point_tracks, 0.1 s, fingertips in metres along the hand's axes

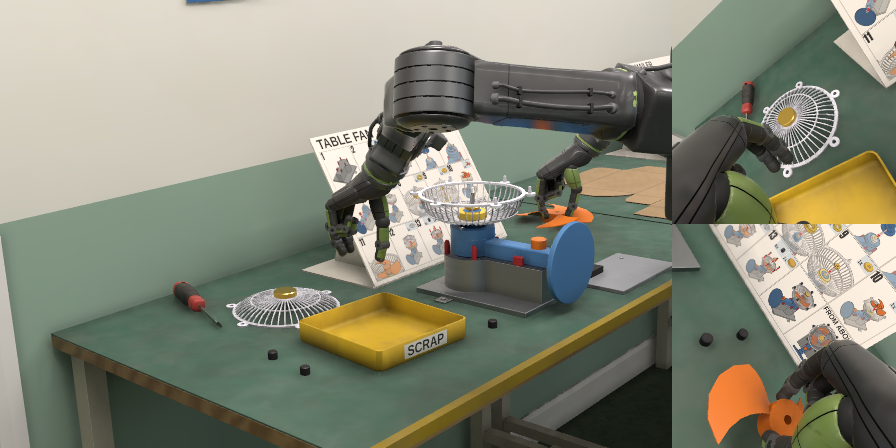R 443 -24 1932, 5 97 25, -97 -1 25, 16, tips 15 25 124, 16 67 126, 6 45 63, -10 43 56, -22 42 51. L 41 40 1515, 5 96 26, 73 14 -67, 54, tips 15 -12 124, 24 -81 125, 6 -81 125, -10 -41 66, -21 -39 59. Base. Camera 557, -5 -97 -25
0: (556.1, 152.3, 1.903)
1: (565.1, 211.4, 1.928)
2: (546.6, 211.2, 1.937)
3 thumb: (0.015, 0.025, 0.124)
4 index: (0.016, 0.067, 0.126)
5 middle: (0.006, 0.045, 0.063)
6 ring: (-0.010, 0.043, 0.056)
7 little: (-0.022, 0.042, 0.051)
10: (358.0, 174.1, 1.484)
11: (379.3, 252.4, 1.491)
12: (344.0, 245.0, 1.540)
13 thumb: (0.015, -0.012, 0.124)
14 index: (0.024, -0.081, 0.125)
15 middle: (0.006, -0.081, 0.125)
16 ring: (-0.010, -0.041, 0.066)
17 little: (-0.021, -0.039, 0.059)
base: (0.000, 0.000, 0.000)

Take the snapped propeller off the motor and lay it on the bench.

0: (560.5, 170.1, 1.922)
1: (565.7, 228.2, 1.949)
2: (554.8, 228.1, 1.954)
3 thumb: (0.016, 0.041, 0.120)
4 index: (0.018, 0.052, 0.121)
6 ring: (-0.010, 0.044, 0.056)
7 little: (-0.021, 0.042, 0.051)
10: (357.9, 174.4, 1.485)
11: (379.3, 252.7, 1.491)
12: (343.9, 245.3, 1.541)
14 index: (0.024, -0.082, 0.125)
16 ring: (-0.010, -0.041, 0.065)
